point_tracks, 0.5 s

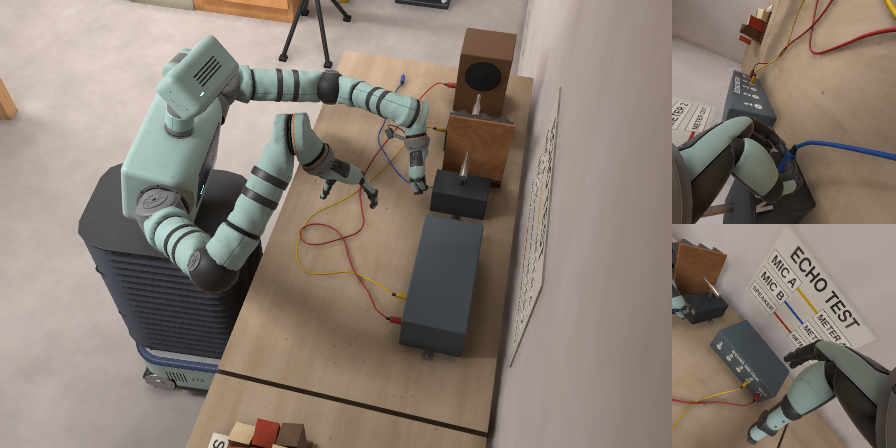R 24 -52 1360, 2 61 79, 99 11 -12, 81, tips 13 -10 103, 18 89 104, 3 90 105. L 228 -92 1771, 37 61 70, 16 -78 60, 2, tips 17 -27 90, 17 -46 91, 5 -38 53. Base. Camera 1387, -3 -61 -79
0: (346.5, 155.4, 1.265)
1: (322.4, 194.2, 1.365)
2: (372.2, 199.6, 1.354)
3: (0.013, -0.010, 0.103)
4: (0.018, 0.089, 0.104)
5: (0.003, 0.090, 0.105)
10: (409.0, 156.5, 1.687)
11: (422.8, 184.6, 1.778)
12: (422.1, 191.1, 1.765)
13: (0.017, -0.027, 0.090)
14: (0.017, -0.046, 0.091)
15: (0.005, -0.038, 0.053)
base: (0.000, 0.000, 0.000)

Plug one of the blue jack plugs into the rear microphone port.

0: (346.9, 155.6, 1.265)
1: (322.7, 194.3, 1.366)
2: (372.5, 199.7, 1.354)
10: (409.8, 156.7, 1.687)
11: (423.6, 185.1, 1.777)
12: (423.0, 190.9, 1.765)
13: (0.016, -0.034, 0.087)
14: (0.017, -0.039, 0.088)
15: (0.005, -0.037, 0.054)
